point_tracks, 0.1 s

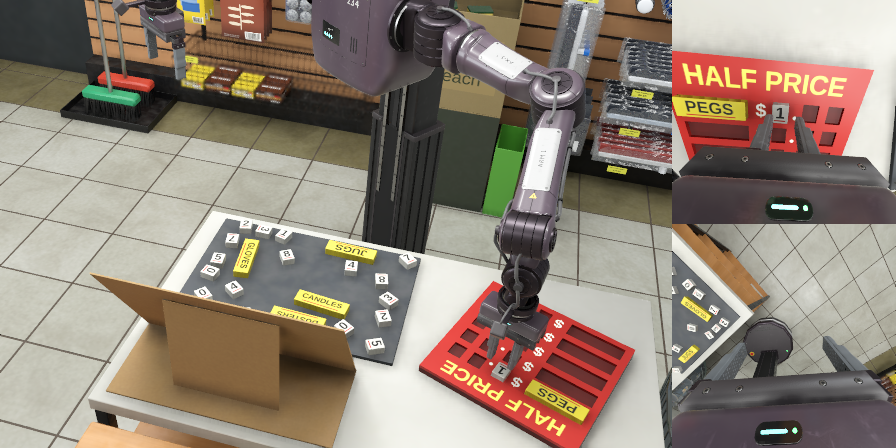R -371 -352 1635, -5 78 62, -63 -50 59, 110. L 305 244 1373, -5 78 62, -80 -40 45, 31. Base. Camera 1084, 5 -78 -62
0: (160.0, 9.1, 1.560)
1: (180.7, 73.3, 1.596)
2: (150.8, 50.8, 1.673)
10: (514.2, 309.0, 1.299)
11: (489.0, 349.1, 1.384)
12: (514.0, 362.4, 1.361)
base: (0.000, 0.000, 0.000)

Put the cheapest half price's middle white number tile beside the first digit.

0: (160.0, 9.1, 1.560)
1: (180.6, 73.3, 1.596)
2: (150.8, 50.9, 1.673)
10: (499.5, 298.0, 1.311)
11: (473.4, 336.8, 1.399)
12: (502.3, 352.8, 1.371)
